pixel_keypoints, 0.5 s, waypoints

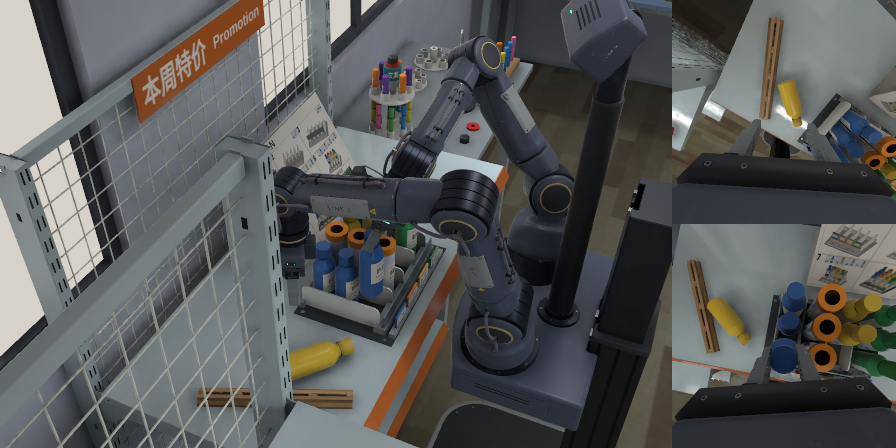R 74 33 1613, -34 68 65, 19 -63 76, 33. L -79 117 1443, 2 77 64, -4 -63 77, 65. Base. Camera 1278, -2 -77 -64

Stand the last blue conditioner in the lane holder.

R554489519531555520534536515 L454519500458568500458614500 B500500500
